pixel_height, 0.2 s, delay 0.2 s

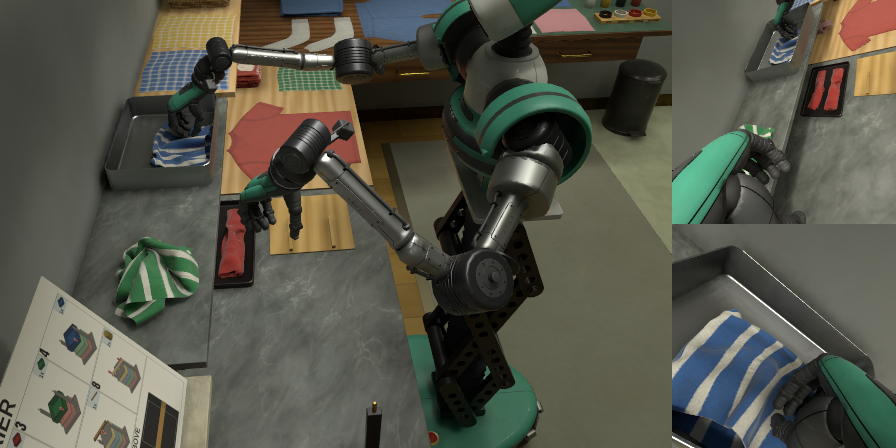R -361 838 1282, 5 100 0, -100 5 -8, 4, tips 16 39 122, 21 58 124, 4 59 124, -12 57 121, -28 59 110. L -96 696 782, 9 99 -8, 74 -12 -66, 45, tips 15 -17 124, 21 -77 125, 4 -77 125, -13 -77 122, -28 -79 110. Base. Camera 1210, 0 66 75, 100 0 0

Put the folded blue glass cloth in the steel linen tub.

R190134370500500500510t499493502i501504502m499503501r500505500l500505500 L280224514500500500501t500500500i500500500m500501500r500500500l500500500 B500500500
